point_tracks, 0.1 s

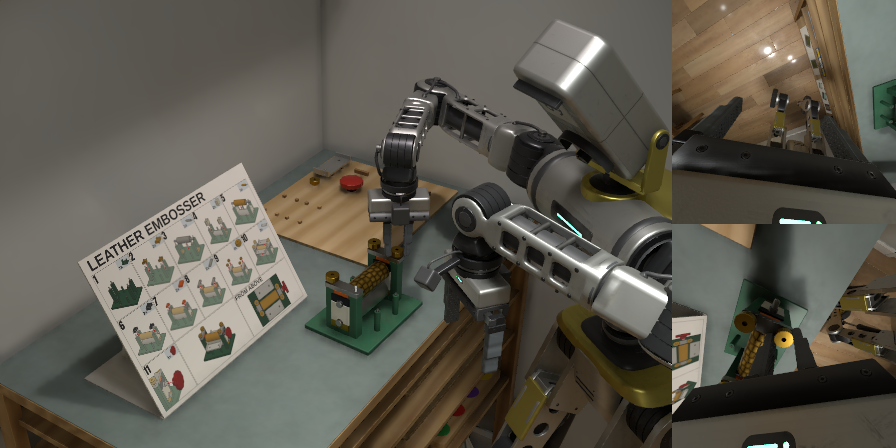R 117 47 1698, 1 86 51, 100 -3 4, 25. L 190 161 1252, 0 86 51, -32 -48 81, 110. Base. Camera 1045, -1 -86 -51
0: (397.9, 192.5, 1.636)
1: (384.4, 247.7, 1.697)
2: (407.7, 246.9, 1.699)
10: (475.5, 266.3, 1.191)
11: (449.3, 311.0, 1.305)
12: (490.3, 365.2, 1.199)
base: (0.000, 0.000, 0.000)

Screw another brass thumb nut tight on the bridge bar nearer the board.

0: (397.4, 193.0, 1.637)
1: (380.1, 248.2, 1.697)
2: (411.1, 247.2, 1.700)
10: (475.1, 266.4, 1.191)
11: (449.0, 311.1, 1.305)
12: (490.0, 365.3, 1.199)
